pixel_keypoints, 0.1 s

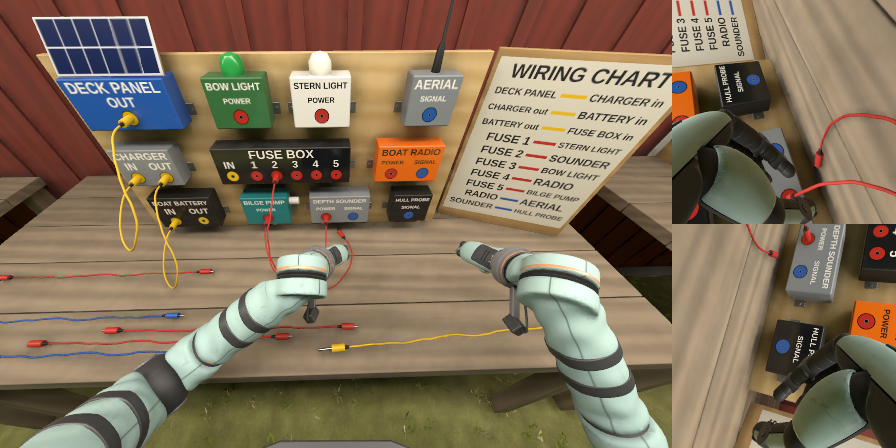R 295 72 513, 50 16 85, -71 -49 51, 12, tips 13 22 104, 13 57 105, 5 37 63. L -26 74 565, -36 8 93, -86 35 -36, 12, tips 13 -22 104, 13 -57 106, 5 -37 62. Base. Head 0 36. Camera 561, 0 -72 -70

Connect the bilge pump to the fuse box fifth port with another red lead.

R637544500643554503631544497t500500500i500500500m500500499 L508550500483549502493543498t500500500i500500500m500500499 B502458500 E499499
